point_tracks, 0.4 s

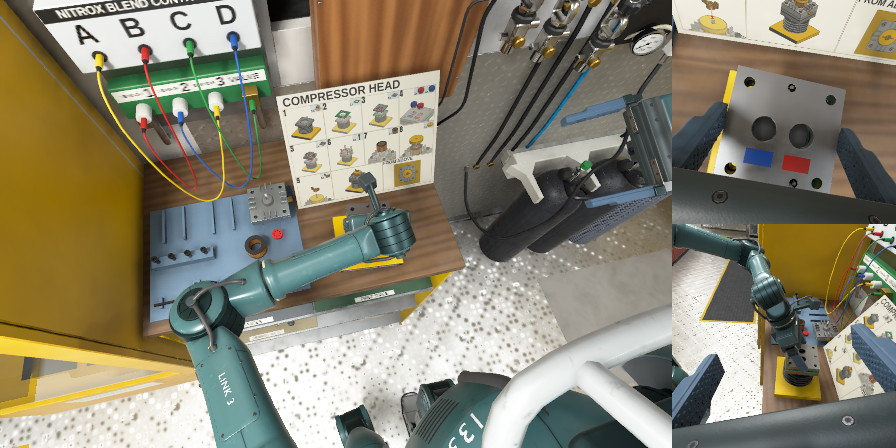R 348 -89 498, -95 24 20, -22 -97 11, 110. L 75 -7 759, -6 -10 99, 99 -11 5, 94. Base. Camera 807, 0 -42 -91
0: (682.4, 134.3, 0.473)
1: (597.8, 203.9, 0.491)
2: (570.3, 115.6, 0.505)
10: (380.5, 225.3, 0.640)
11: (396.3, 216.6, 0.762)
12: (343.7, 222.4, 0.756)
base: (0.000, 0.000, 0.000)

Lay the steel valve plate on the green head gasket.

0: (682.8, 134.5, 0.473)
1: (598.1, 204.1, 0.490)
2: (570.6, 115.7, 0.504)
10: (380.4, 227.0, 0.643)
11: (393.9, 218.2, 0.765)
12: (346.1, 223.5, 0.760)
